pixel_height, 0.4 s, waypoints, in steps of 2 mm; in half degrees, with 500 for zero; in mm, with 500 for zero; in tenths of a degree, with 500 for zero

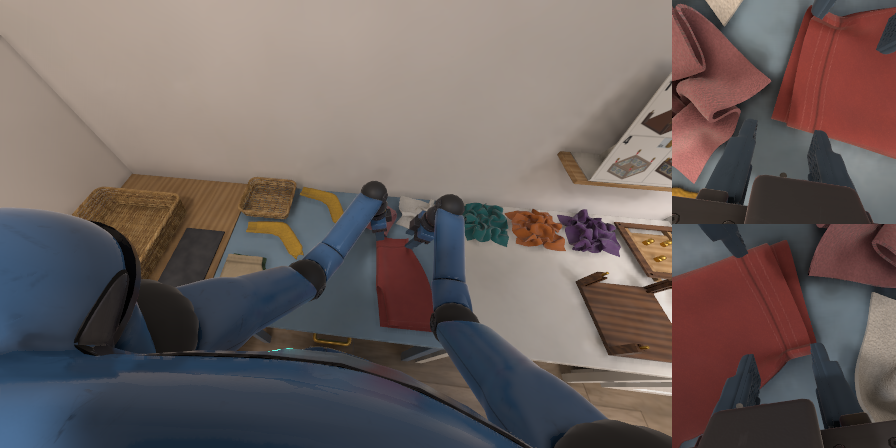R 269 759 443, -23 97 10, 21 -5 98, 46. L 159 757 475, 21 98 3, 5 2 -100, 46. Base. Camera 1617, 0 83 56, 100 0 0

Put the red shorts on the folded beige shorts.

R403234423494487502500 L381232422497517495500 B500500500
